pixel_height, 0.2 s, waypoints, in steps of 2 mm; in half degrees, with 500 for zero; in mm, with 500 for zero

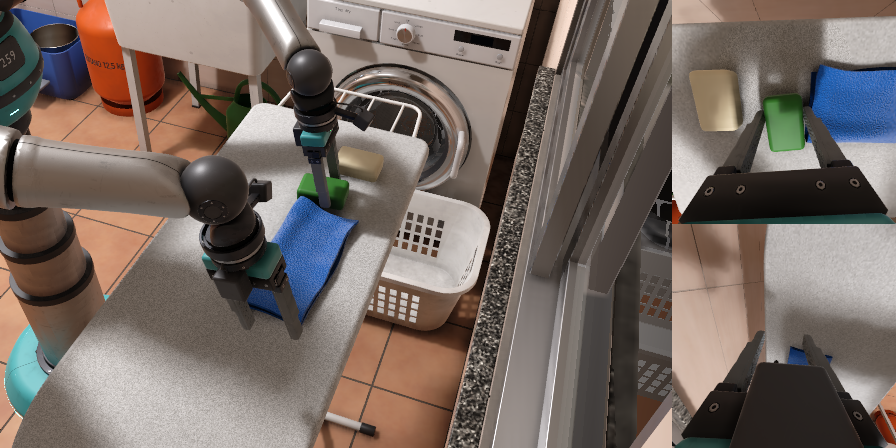R -60 674 497, 21 98 0, -92 20 35, 56. L 14 778 868, 16 99 -5, -27 -1 -96, 56. Camera 1685, 2 71 71, 100 -3 0

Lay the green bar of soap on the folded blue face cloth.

R269323505 L329187453500500500493
